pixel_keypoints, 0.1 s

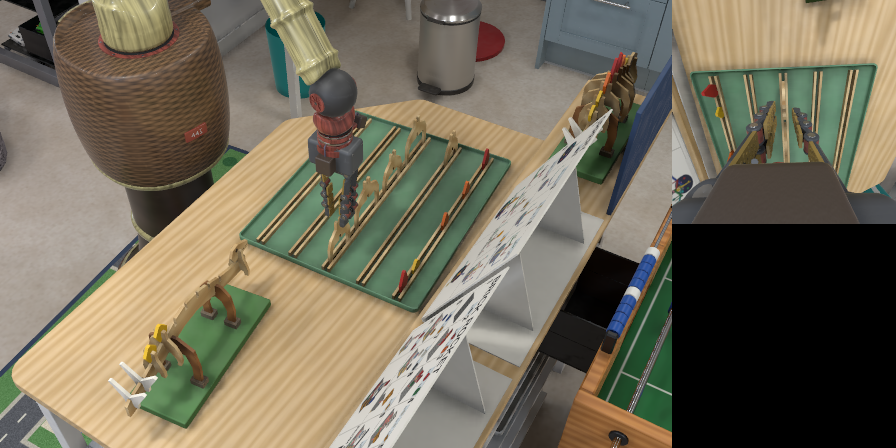R 4 -28 1505, 3 70 71, -86 -34 37, 26. Base. Camera 1171, -3 -71 -71

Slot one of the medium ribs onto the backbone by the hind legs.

R499418508 B500500500
